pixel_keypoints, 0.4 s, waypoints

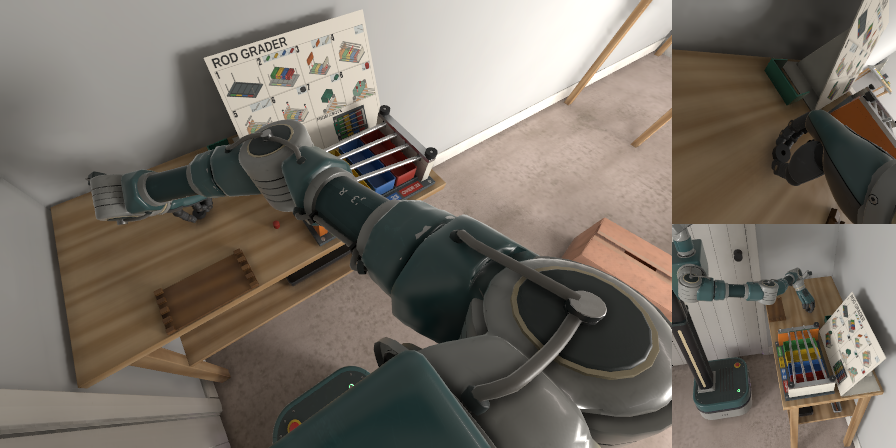R -338 -29 726, 0 52 86, 46 -76 46, 21, tips 15 28 124, 23 64 125, 7 65 126, -10 40 59, -21 40 53. Base. Head -32 59. Camera 629, 0 -52 -85

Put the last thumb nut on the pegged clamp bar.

R349418440368476453375464445t500513497i499496499m500492497r500501497l500501498 B500500500
